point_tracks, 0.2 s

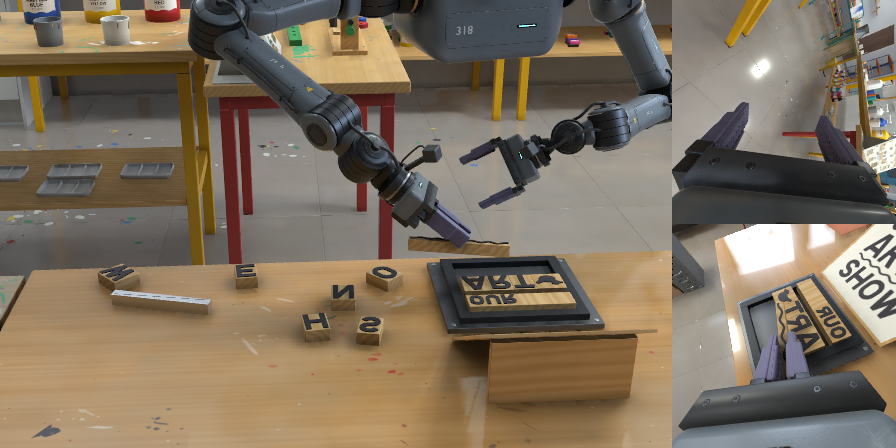R 208 19 1566, 78 62 12, -18 40 -90, 13. L 291 -89 1945, -86 42 28, -34 -89 29, 94. Base. Camera 760, -1 -91 -41
0: (404.1, 189.8, 1.552)
1: (459.9, 230.3, 1.581)
2: (458.7, 238.3, 1.552)
10: (527.9, 154.9, 1.912)
11: (464.3, 156.4, 1.962)
12: (485.4, 204.7, 1.928)
base: (0.000, 0.000, 0.000)

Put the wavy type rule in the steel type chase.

0: (435.1, 195.2, 1.546)
1: (489.2, 233.7, 1.582)
2: (490.6, 238.8, 1.563)
10: (528.0, 155.1, 1.912)
11: (464.4, 156.6, 1.962)
12: (485.4, 204.8, 1.929)
